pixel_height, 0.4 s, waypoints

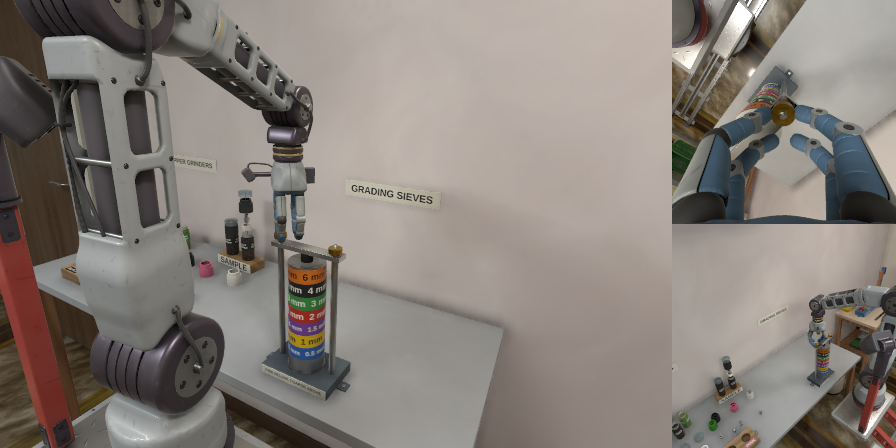R -91 275 755, 0 100 0, -23 0 97, 22, tips 18 -19 147, 18 19 147, -18 15 145, -18 -14 145. Base. Camera 599, 1 32 95, 100 -3 0

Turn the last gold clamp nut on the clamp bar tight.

R284233325500610500484t501511496i500487495m500492497r500508497 B500500500
